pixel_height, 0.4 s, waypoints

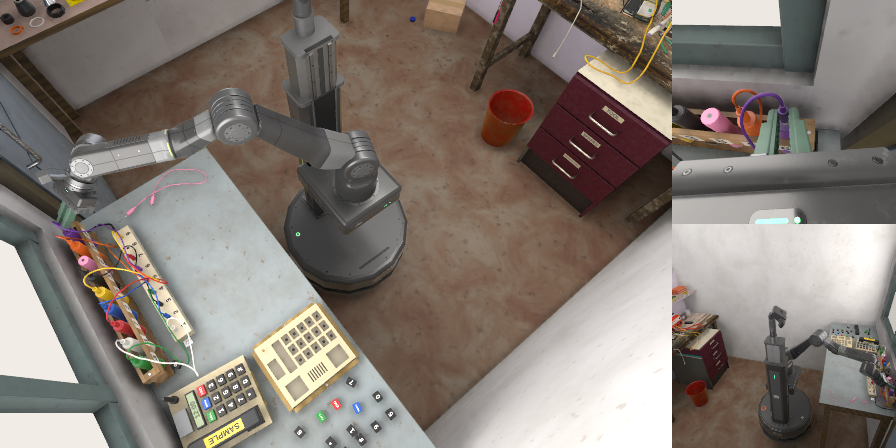R -742 993 459, -54 61 -58, -74 -1 68, 10. Base. Camera 1155, -2 91 41, 100 2 0

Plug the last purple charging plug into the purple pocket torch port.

R064224152500499501490 B500500500
